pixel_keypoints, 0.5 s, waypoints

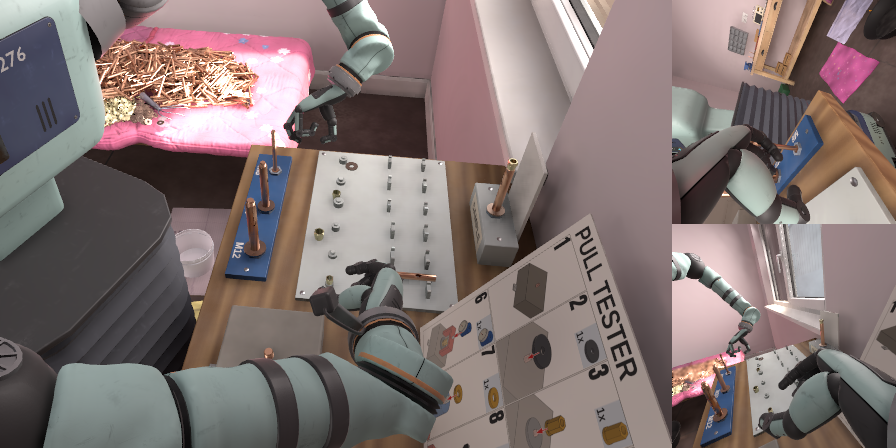R 5 67 617, -61 -4 79, 70 -50 52, 21, tips 13 16 104, 13 62 106, 5 37 62. L -47 -148 994, -6 94 34, 97 -3 26, 21, tips 14 -16 91, 14 -63 92, 5 -36 62. Base. Camera 668, 4 -69 -72

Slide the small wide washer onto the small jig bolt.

R578607500492598502514572498t500501500i500500500m500500500 L509315455510387513486391508t499501500i500500500m500499500 B500500500
